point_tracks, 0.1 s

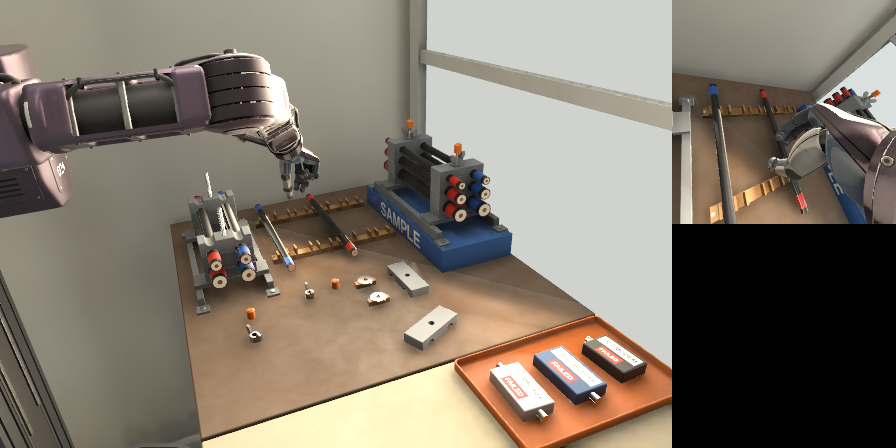R -85 -71 1048, -4 88 48, 46 -41 79, 25, tips 12 21 104, 20 58 105, 5 58 105, -8 34 55, -18 33 50. Base. Camera 529, -7 -89 -44
0: (293.9, 132.5, 0.991)
1: (288.0, 192.5, 1.030)
2: (299.4, 184.8, 1.065)
3: (0.012, 0.021, 0.104)
4: (0.020, 0.058, 0.105)
5: (0.005, 0.058, 0.105)
6: (-0.008, 0.034, 0.055)
7: (-0.018, 0.033, 0.050)
base: (0.000, 0.000, 0.000)

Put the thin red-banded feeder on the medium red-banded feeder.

0: (302.9, 137.4, 1.016)
1: (296.6, 195.6, 1.058)
2: (311.0, 188.4, 1.090)
3: (0.012, 0.020, 0.104)
4: (0.020, 0.059, 0.105)
5: (0.005, 0.059, 0.105)
6: (-0.008, 0.034, 0.056)
7: (-0.018, 0.033, 0.051)
